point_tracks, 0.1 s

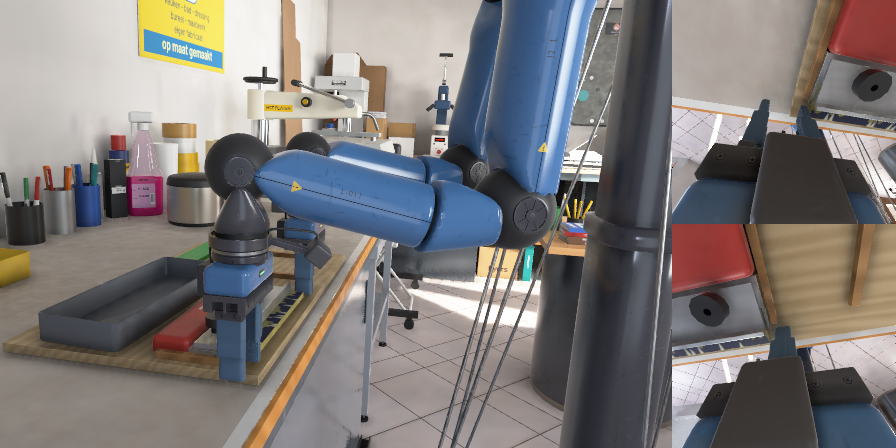R -55 106 929, -4 98 20, 19 -19 96, 0. L -111 158 633, -3 98 20, 19 -19 96, 41. Camera 323, 4 -98 -20
0: (305.1, 216.3, 0.905)
1: (301.6, 286.9, 0.919)
2: (304.4, 283.4, 0.938)
10: (239.4, 259.2, 0.609)
11: (248.6, 348.0, 0.662)
12: (229.8, 370.4, 0.603)

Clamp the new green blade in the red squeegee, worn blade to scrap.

0: (304.3, 217.3, 0.899)
1: (300.8, 288.4, 0.913)
2: (303.7, 284.9, 0.932)
10: (240.8, 262.8, 0.614)
11: (249.4, 350.7, 0.667)
12: (231.0, 373.1, 0.609)
